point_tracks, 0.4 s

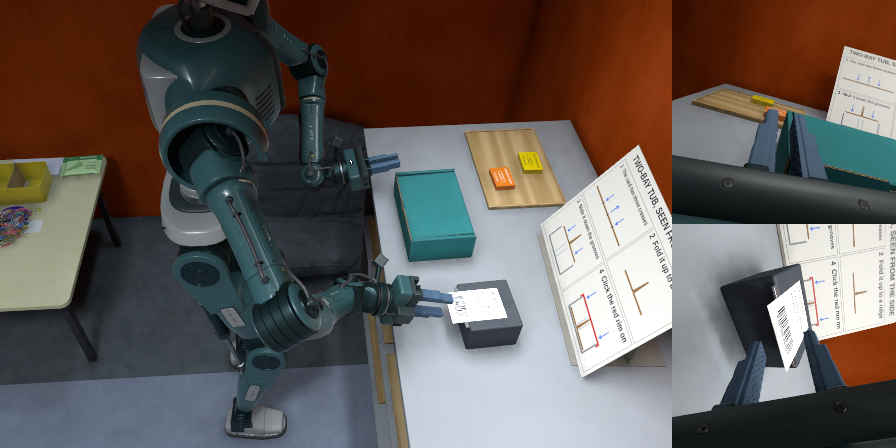R 217 168 1312, 94 14 33, 33 -66 -67, 38. L 145 -157 1585, 98 -20 0, 14 70 -70, 13. Base. Camera 1972, 0 -67 -74
0: (387.6, 298.8, 1.273)
1: (434.4, 312.4, 1.331)
2: (446.9, 296.3, 1.292)
10: (346.1, 169.6, 1.586)
11: (394.7, 164.2, 1.574)
12: (392.0, 155.7, 1.597)
base: (0.000, 0.000, 0.000)

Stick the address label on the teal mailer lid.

0: (398.0, 298.4, 1.276)
1: (444.2, 312.1, 1.335)
2: (457.0, 296.0, 1.295)
10: (346.0, 169.6, 1.586)
11: (394.7, 164.1, 1.574)
12: (391.9, 155.7, 1.597)
